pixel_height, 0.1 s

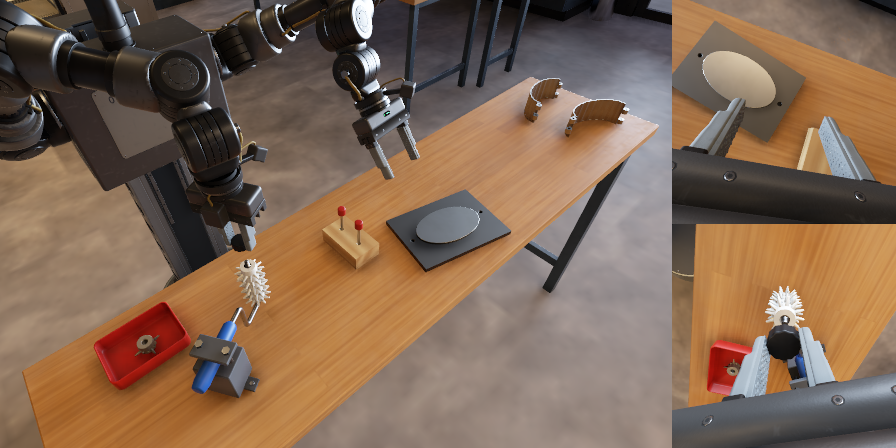R -192 531 482, 0 100 1, 94 0 -35, 30. L 109 541 691, 42 81 -40, -69 0 -72, 75. Camera 747, -3 72 69, 100 5 0

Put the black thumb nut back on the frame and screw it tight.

R239241213499499500489 L400162206
